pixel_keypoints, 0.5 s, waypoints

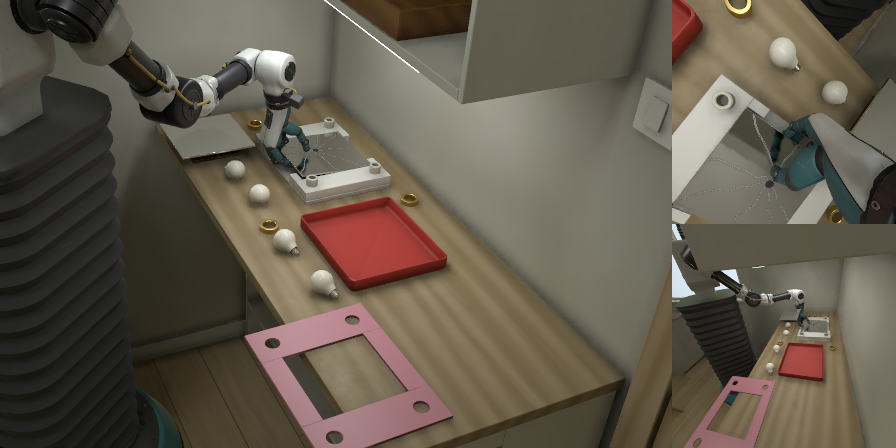R -88 -164 2025, 56 48 68, -70 71 7, 30, tips 15 25 125, 24 71 126, 6 70 125, -10 40 66, -21 39 59. Base. Camera 1033, 6 -83 -55

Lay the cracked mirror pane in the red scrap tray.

R425352497464382496452401497t500510499i500502499m500497500r500500500l500500499 B500500500
